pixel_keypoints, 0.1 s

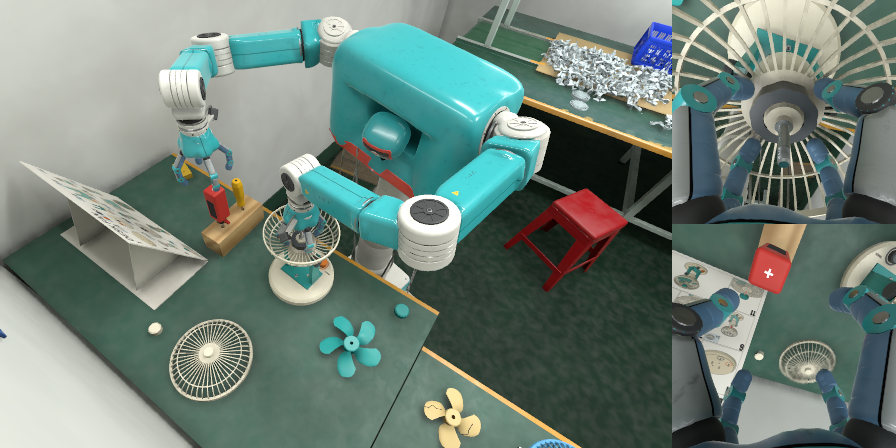R -304 -119 814, -8 63 78, 56 67 -48, 89, tips 0 -51 123, 52 0 123, 0 51 123, -51 0 123. L -86 33 872, -7 62 78, -91 28 -31, 63, tips 0 39 123, 38 0 123, 0 -38 123, -38 0 122. Base. Camera 901, 8 -62 -78

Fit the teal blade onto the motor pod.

R359360500361402502381445498t500500500i501500500m500500500r499500500 L465458471447515472482500476t500500500i500500500m500500500r500500500
